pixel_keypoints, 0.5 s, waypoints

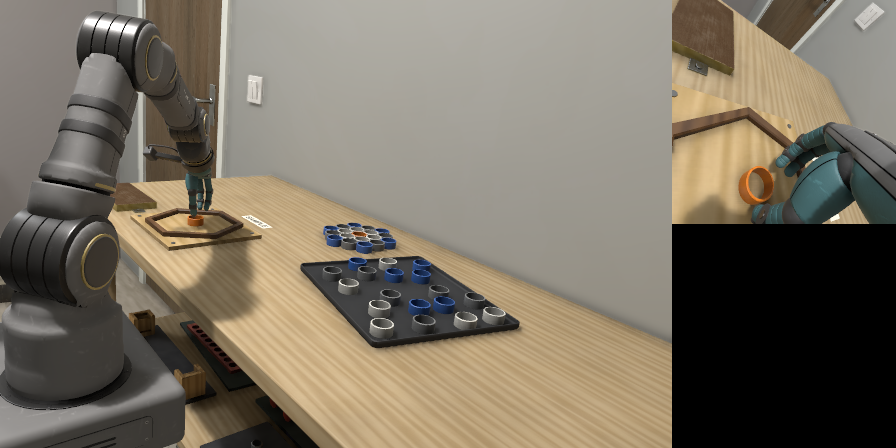R -290 -34 1168, -9 95 28, 9 -28 96, 41, tips 13 12 104, 17 66 105, 3 66 105. Base. Camera 374, 10 -95 -28

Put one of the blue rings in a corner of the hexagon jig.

R411394461405483473412479451t501519498i500484498m500487499 B500500500
